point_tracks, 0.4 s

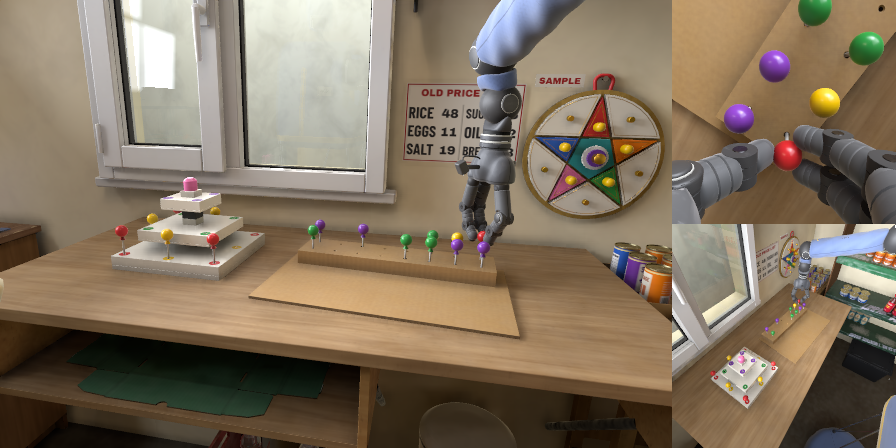R 313 19 899, -3 96 27, -27 -26 93, 14, tips 0 -19 176, 15 17 177, -15 18 177. Base. Camera 1196, 2 -96 -26
0: (490.2, 175.7, 0.867)
1: (488.0, 234.5, 0.883)
2: (478.5, 230.0, 0.914)
3: (0.000, -0.019, 0.176)
4: (0.015, 0.017, 0.177)
5: (-0.015, 0.018, 0.177)
base: (0.000, 0.000, 0.000)

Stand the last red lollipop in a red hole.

0: (477.5, 154.7, 0.882)
1: (473.7, 212.1, 0.905)
2: (468.4, 209.9, 0.924)
3: (0.000, -0.013, 0.174)
4: (0.015, 0.013, 0.176)
5: (-0.015, 0.013, 0.177)
